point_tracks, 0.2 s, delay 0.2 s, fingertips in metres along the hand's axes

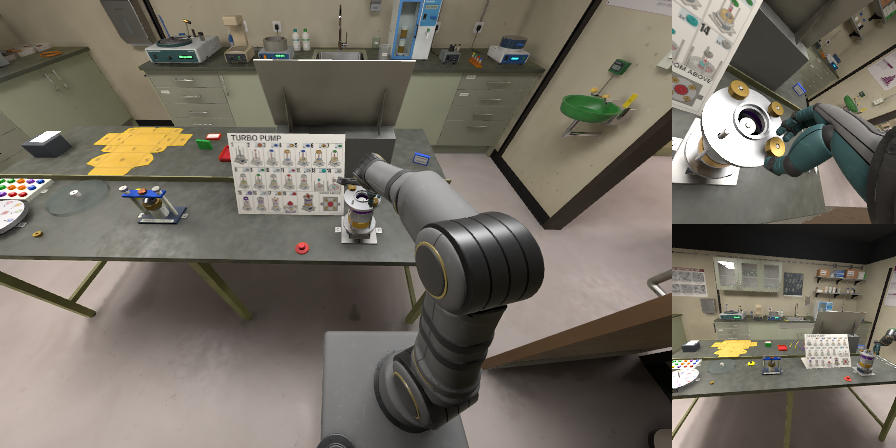R 119 -77 699, 2 62 79, 47 -70 54, 34, tips 13 16 104, 20 62 105, 5 63 105. Base. Head 0 50. Camera 688, 0 -64 -77
0: (378.1, 167.0, 0.605)
1: (369.8, 203.9, 0.685)
2: (376.3, 193.0, 0.714)
3 thumb: (0.013, 0.016, 0.104)
4 index: (0.020, 0.062, 0.105)
5 middle: (0.005, 0.063, 0.105)
base: (0.000, 0.000, 0.000)
head: (0.001, 0.872)

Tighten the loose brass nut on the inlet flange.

0: (380.1, 167.3, 0.604)
1: (375.9, 204.5, 0.683)
2: (371.3, 192.2, 0.715)
5 middle: (0.005, 0.062, 0.105)
